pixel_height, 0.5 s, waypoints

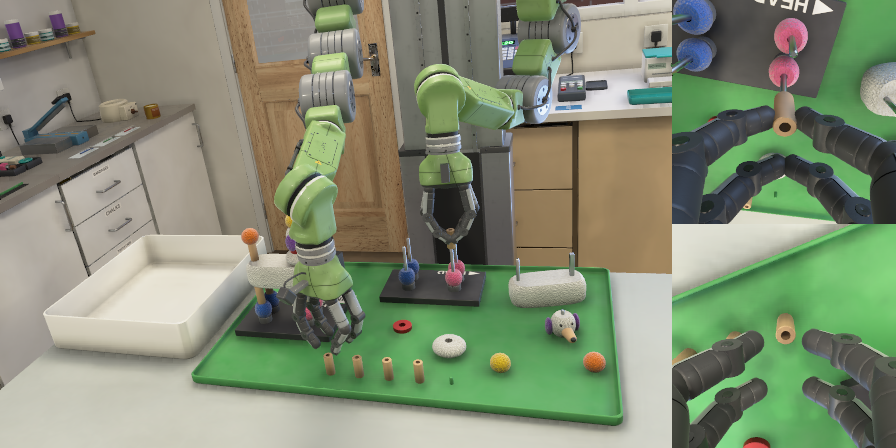R -93 580 880, 0 100 0, -79 0 61, 24, tips 18 -20 146, 18 20 147, -18 20 147, -18 -20 147. L 134 501 1044, -3 98 -17, 99 0 -15, 10, tips 18 13 146, 18 -13 146, -18 -5 145, -18 6 145. Base. Camera 647, -6 40 92, 99 15 0

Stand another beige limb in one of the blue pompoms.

R332338063500501500500t500500500i500500500m500500499r500499500 L450249115500500500490t500489495i500515494m500514492r500485493 B500500500
